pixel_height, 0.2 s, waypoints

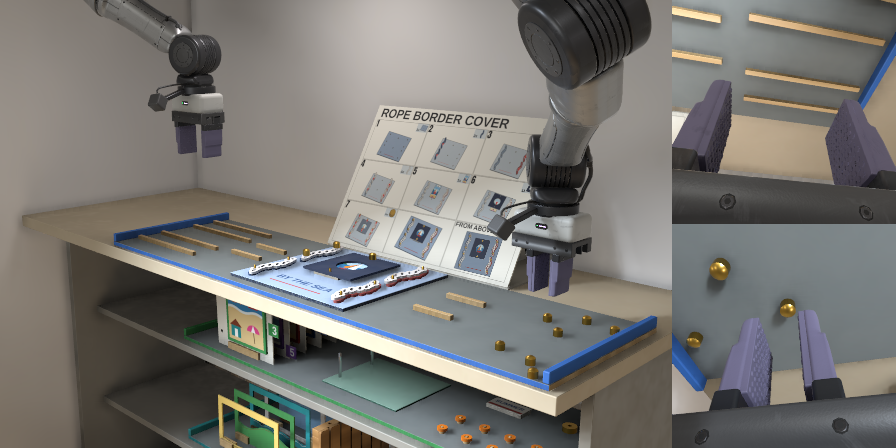R 298 348 1136, 0 100 0, -70 0 71, 22. L -257 217 1573, 0 100 0, -70 0 71, 67. Base. Camera 415, 0 22 97, 100 0 0

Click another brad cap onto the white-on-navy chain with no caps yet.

R548283064500500500500 B500500500
